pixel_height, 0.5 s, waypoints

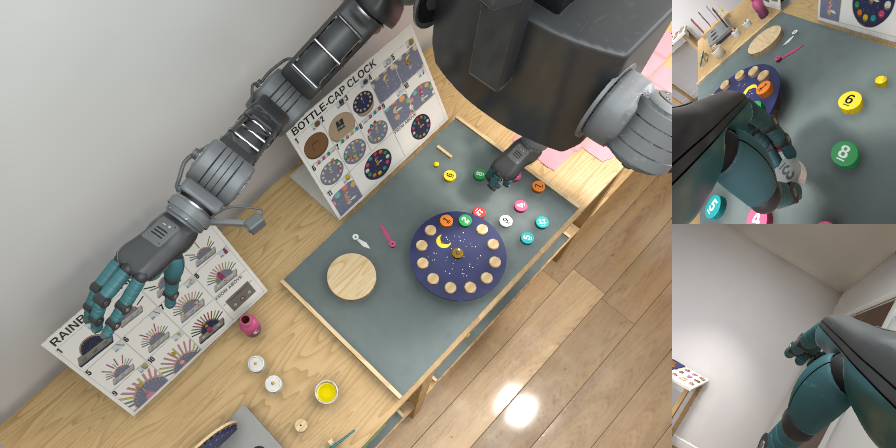R -329 790 233, -40 67 -62, -44 -74 -52, 96, tips 15 -12 123, 21 106 124, 4 106 125, -13 107 122. L 304 1370 730, -1 100 1, 79 0 61, 23, tips 15 -27 124, 24 -65 125, 6 -66 125, -10 -43 56. Base. Camera 1439, -7 91 41, 100 8 0

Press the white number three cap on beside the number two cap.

R138313649t500500500i500500500r500500500 L491202081500408499485t503470489i497514495m500514494r500500500
